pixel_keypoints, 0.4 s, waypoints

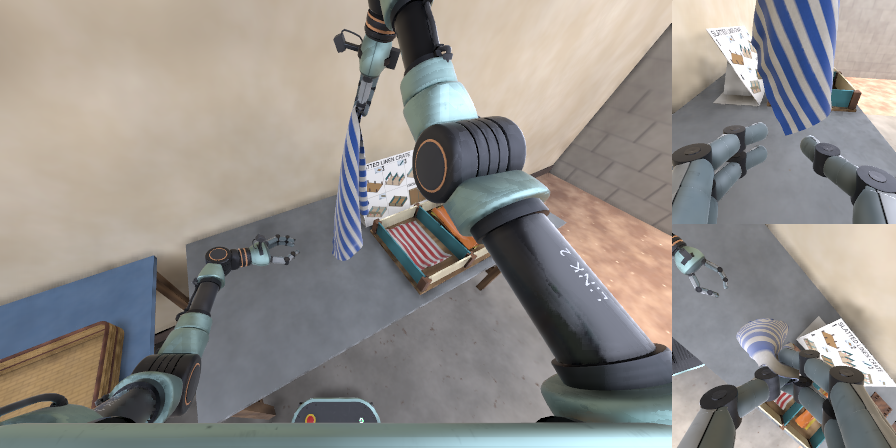R 59 -277 536, -14 47 87, 24 -84 48, 0, tips 0 0 142, 12 4 147, -12 -3 145. L -153 84 792, 84 -13 53, 47 65 -59, 29, tips 0 24 145, 12 -23 146, -12 -23 147. Base. Head 0 48. Camera 852, 0 -67 -74

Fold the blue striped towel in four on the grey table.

R538242499521329500526324498t500522485i500476486m500483489 L422544500459539504455528497t500501500i500500500m500500500 B500500500
